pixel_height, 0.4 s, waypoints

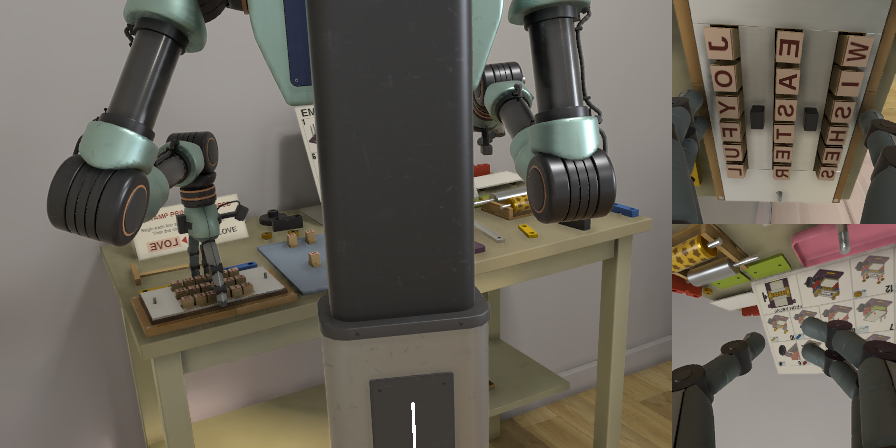R 257 274 1377, -5 58 81, -100 -1 -6, 29, tips 0 -24 146, 12 22 147, -12 22 147. L -252 442 1110, 1 100 -1, 41 -1 -91, 125, tips 0 71 147, 12 -71 147, -12 -71 147. Base. Camera 479, -2 30 95, 100 7 0

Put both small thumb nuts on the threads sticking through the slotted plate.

R470140205500500500501t500500500i500500500m500500500 L207258083499500499501t500504499i500498500m500498500 B500500500
